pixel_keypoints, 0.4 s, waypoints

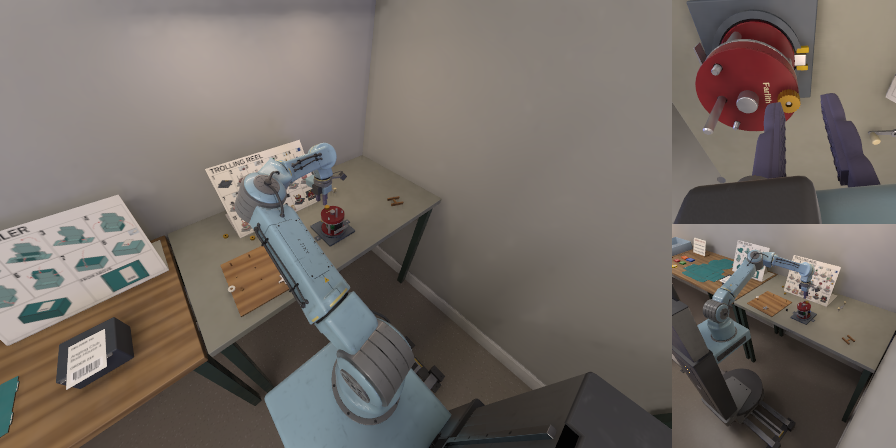R -49 -91 900, 0 72 70, -74 -47 48, 26. Base. Camera 1512, 0 -72 -70

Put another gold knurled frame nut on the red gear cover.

R471428493479469502468466486 B500500500
